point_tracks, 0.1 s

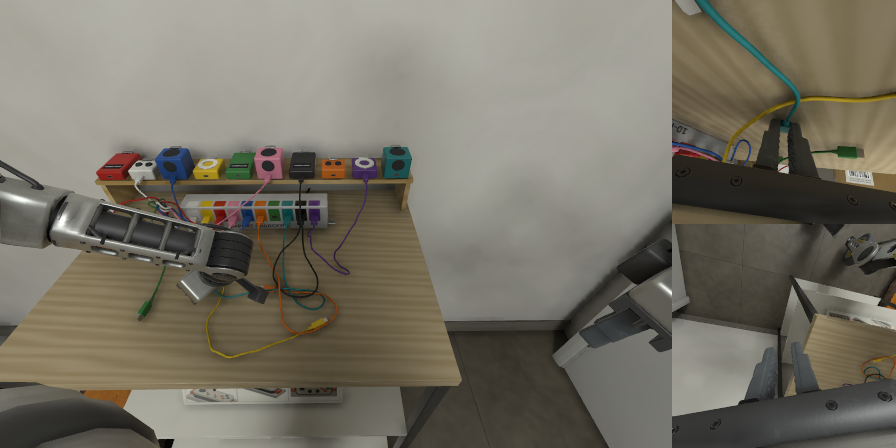R 300 119 330, -8 62 78, -90 30 -33, 19. L -267 117 598, -52 34 78, -56 55 -62, 11. Base. Head 25 42. Camera 503, 0 -74 -67
0: (719.9, 277.9, 0.237)
1: (612.9, 322.2, 0.337)
2: (592.2, 336.6, 0.324)
10: (216.0, 267.8, 0.504)
11: (197.1, 286.0, 0.589)
12: (209.9, 275.7, 0.608)
base: (0.000, 0.000, 0.000)
head: (0.435, 0.734)

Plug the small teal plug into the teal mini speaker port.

0: (719.7, 277.8, 0.237)
1: (612.8, 322.1, 0.337)
2: (592.0, 336.5, 0.324)
10: (214.1, 264.0, 0.495)
11: (198.8, 280.4, 0.584)
12: (207.5, 274.0, 0.596)
